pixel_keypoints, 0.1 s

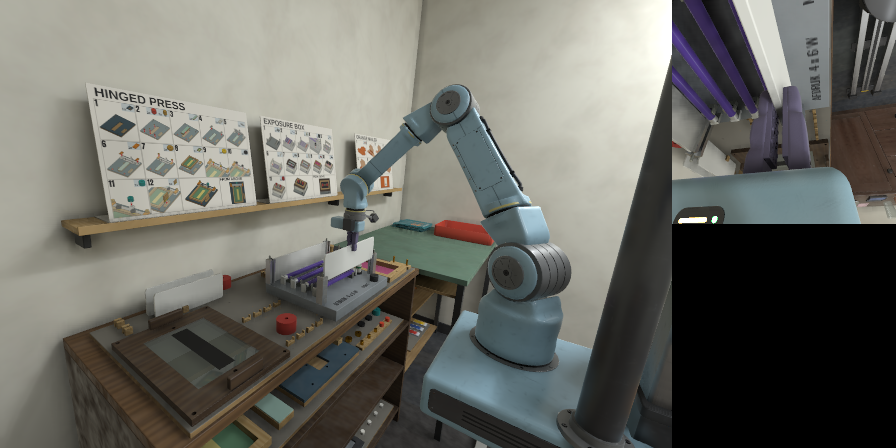R 53 72 949, -6 98 21, 82 17 -55, 5. Base. Camera 1254, 6 -98 -21

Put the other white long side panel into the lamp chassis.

R518477501513533498518535503 B500500500
